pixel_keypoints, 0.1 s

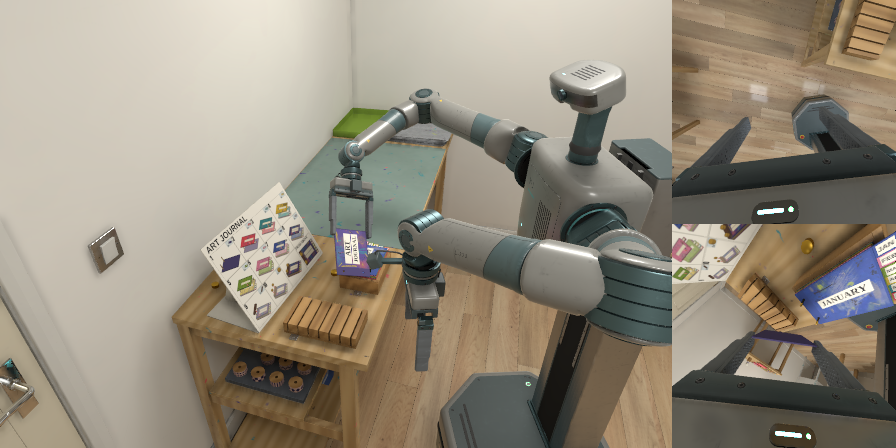R 46 27 1446, -1 97 -25, 92 11 37, 107. L 163 232 959, 4 84 55, -1 -55 84, 128. Base. Camera 1013, -4 -84 -55

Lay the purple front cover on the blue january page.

R519457532501504530535513514 L581602500573630500584711500 B500500500
